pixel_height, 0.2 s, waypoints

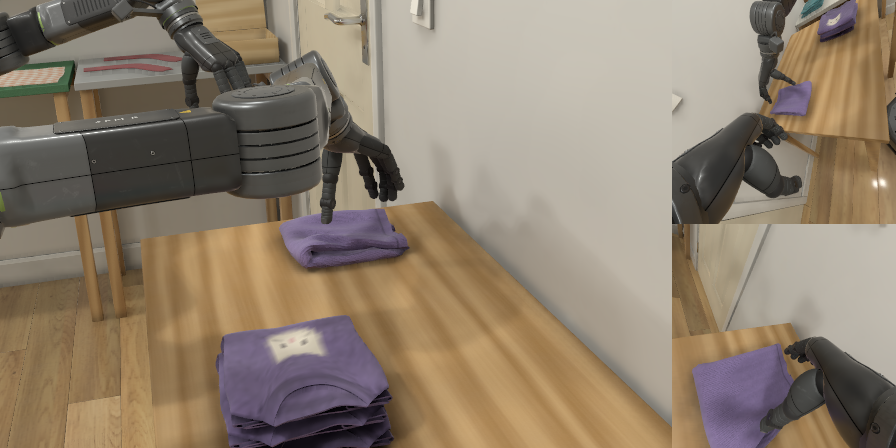R 5 425 1153, 0 100 0, 63 0 77, 96, tips 15 -12 123, 21 106 124, 4 106 125, -13 107 122, -28 104 102. L -214 326 1333, 0 100 -1, -81 0 59, 60, tips 15 -9 124, 21 -84 126, 4 -84 125, -12 -84 122, -27 -87 109. Base. Camera 489, -2 37 93, 100 5 0

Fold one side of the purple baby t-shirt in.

R348205061500517500500t500500501i500500500m500500500r500500500l500500500 L212112163500500500499t500500500i500500500m500500500r500500500l499500500 B500500500
